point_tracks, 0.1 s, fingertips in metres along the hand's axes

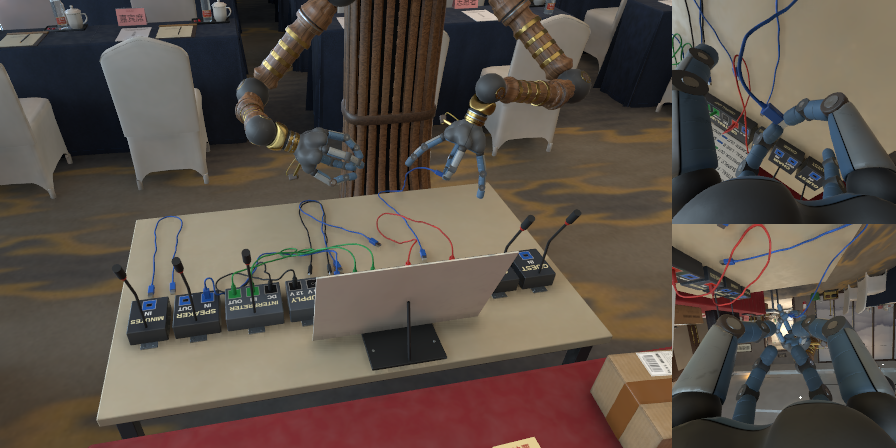R 52 -167 1466, 90 30 31, 28 -95 10, 38, tips 0 -29 179, 28 0 178, 0 29 179, -29 0 179. L 325 -138 1531, -37 85 38, 19 -33 92, 8, tips 0 13 163, 115 0 177, 1 -15 163, -116 0 177. Base. Camera 965, 0 -80 -60
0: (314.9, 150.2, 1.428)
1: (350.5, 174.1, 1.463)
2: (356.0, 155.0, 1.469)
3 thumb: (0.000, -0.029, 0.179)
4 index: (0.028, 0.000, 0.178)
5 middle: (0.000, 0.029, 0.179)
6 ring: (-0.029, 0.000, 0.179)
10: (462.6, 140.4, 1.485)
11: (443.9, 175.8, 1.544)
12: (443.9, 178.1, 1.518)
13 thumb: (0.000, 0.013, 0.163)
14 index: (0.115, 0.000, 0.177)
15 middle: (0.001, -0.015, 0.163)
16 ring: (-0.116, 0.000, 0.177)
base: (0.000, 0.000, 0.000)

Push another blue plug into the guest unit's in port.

0: (318.6, 150.9, 1.432)
1: (354.5, 174.0, 1.466)
2: (359.8, 154.8, 1.471)
4 index: (0.029, 0.000, 0.178)
6 ring: (-0.028, 0.000, 0.179)
10: (461.7, 138.2, 1.491)
11: (441.2, 173.4, 1.543)
12: (442.1, 175.2, 1.524)
13 thumb: (0.000, -0.004, 0.148)
14 index: (0.116, 0.000, 0.177)
15 middle: (0.000, 0.011, 0.141)
